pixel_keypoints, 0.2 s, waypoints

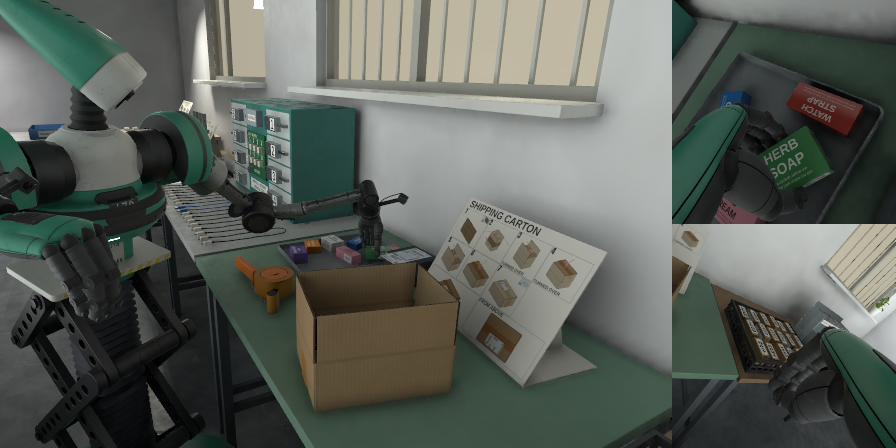R -264 88 518, 41 88 24, 91 -36 -23, 0, tips 13 43 123, 22 50 125, 3 50 126, -13 51 122, -27 53 109. L 134 85 1459, 8 99 13, -7 14 -99, 48, tips 16 -16 124, 21 -79 125, 4 -79 125, -12 -79 122, -27 -76 109. Base. Camera 574, 1 -95 -31

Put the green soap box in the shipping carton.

R213475499t501501499i499498499m500498499r501500499l500500500 L538464485539522489540518480t500483497i500509499m500506499r500503500l500500500 B500500500
